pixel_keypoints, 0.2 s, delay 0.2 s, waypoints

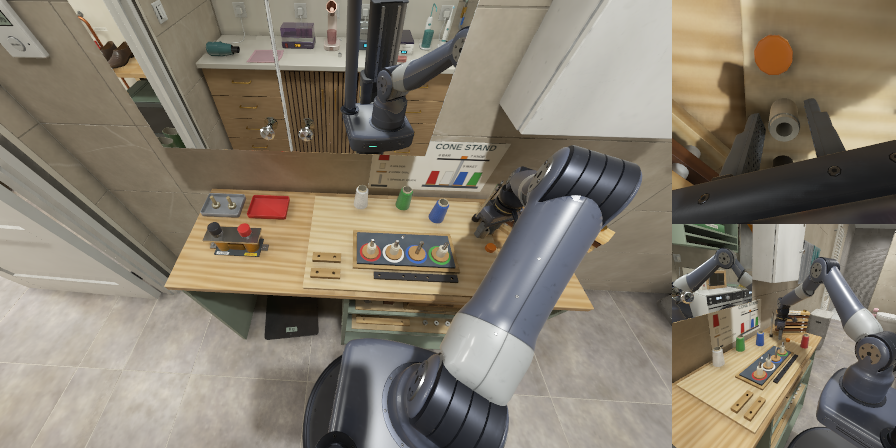R 494 26 833, -1 60 80, -96 23 -18, 40. Base. Camera 718, 0 -60 -80

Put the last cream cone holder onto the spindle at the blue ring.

R666476502651509500641512504 B500500500
